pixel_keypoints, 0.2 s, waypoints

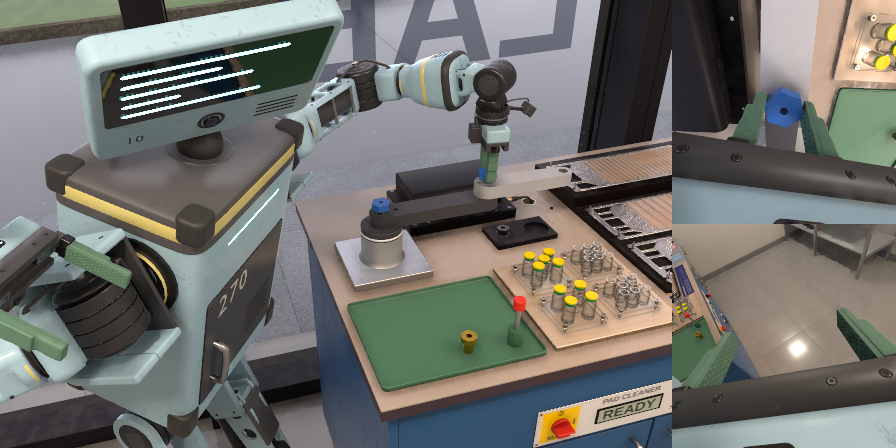R -253 87 668, 90 44 1, -23 49 -84, 110. L 333 -114 1428, 5 85 53, 6 52 -85, 38. Base. Camera 860, -5 -85 -52

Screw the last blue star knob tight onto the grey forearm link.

R151549500286572500216686500 L654345500649428503649413497 B500500500
